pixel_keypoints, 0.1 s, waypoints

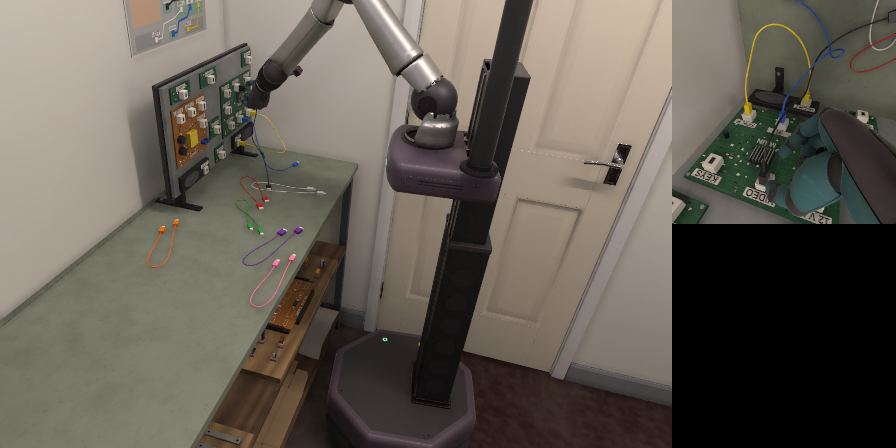R -288 -442 1660, -62 -41 67, 2 84 54, 16, tips 15 25 124, 15 69 125, 6 44 73, -10 41 64, -22 40 58. Base. Camera 1667, 7 -84 -53

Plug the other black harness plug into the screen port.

R436316492417298494418309491t501499500i500499500m500500500r500500500l501500501 B500500500
